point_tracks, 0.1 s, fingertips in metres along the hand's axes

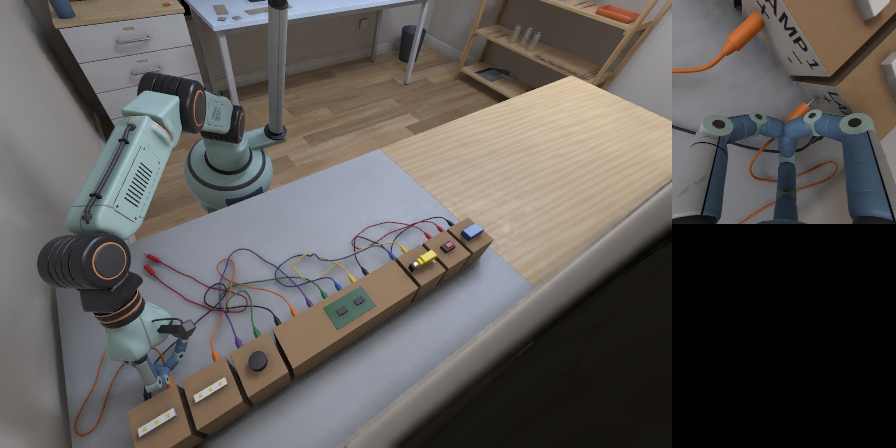R -299 260 540, 13 84 53, -60 49 -63, 2, tips 0 -8 133, 9 4 129, -5 7 134. Base. Camera 636, 6 -63 -78
0: (133.3, 325.3, 0.477)
1: (171.7, 365.6, 0.547)
2: (160.1, 375.3, 0.533)
3 thumb: (0.000, -0.008, 0.133)
4 index: (0.009, 0.004, 0.129)
5 middle: (-0.005, 0.007, 0.134)
base: (0.000, 0.000, 0.000)

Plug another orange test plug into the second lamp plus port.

0: (133.4, 327.3, 0.476)
1: (171.4, 367.8, 0.546)
2: (160.7, 376.8, 0.533)
3 thumb: (0.000, -0.002, 0.129)
4 index: (0.008, 0.004, 0.129)
5 middle: (0.002, -0.001, 0.127)
